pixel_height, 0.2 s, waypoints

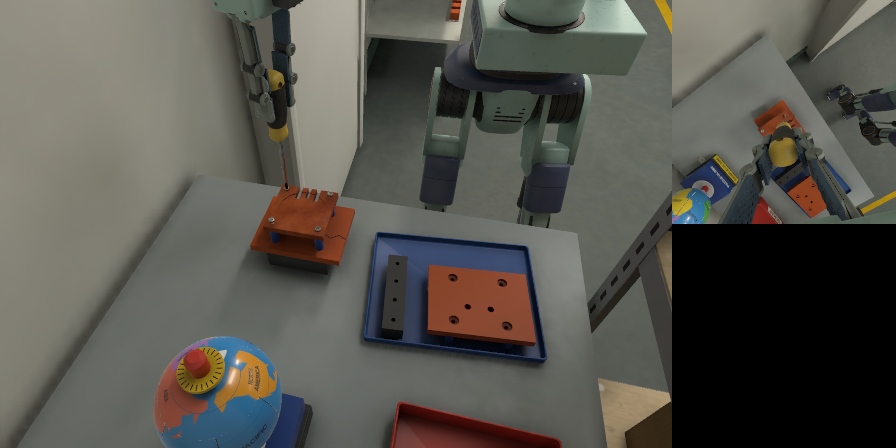R -92 324 514, -1 100 0, 56 1 83, 31. Base. Camera 589, -2 75 66, 100 3 0

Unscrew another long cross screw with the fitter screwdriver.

R274097262500447500491 B500500500
